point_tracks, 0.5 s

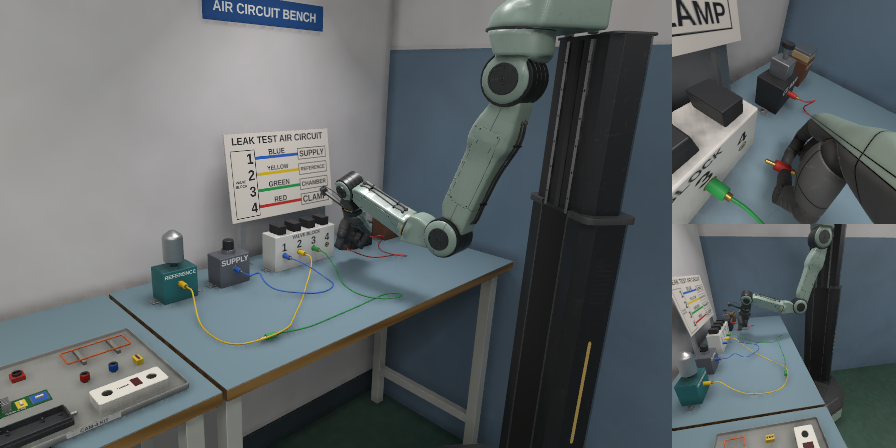R 26 88 1672, -35 90 26, 63 2 78, 0, tips 21 42 127, 25 67 130, 8 54 76, -14 52 67. Base. Camera 1413, 3 -96 -28
0: (356.1, 216.8, 1.641)
1: (340.9, 250.1, 1.664)
2: (344.7, 249.9, 1.680)
3: (0.021, 0.042, 0.127)
4: (0.025, 0.067, 0.130)
5: (0.008, 0.054, 0.076)
6: (-0.014, 0.052, 0.067)
base: (0.000, 0.000, 0.000)

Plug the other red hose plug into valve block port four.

0: (346.2, 216.1, 1.660)
1: (333.7, 249.9, 1.683)
2: (338.4, 250.1, 1.696)
3: (0.027, 0.069, 0.111)
4: (0.031, 0.040, 0.111)
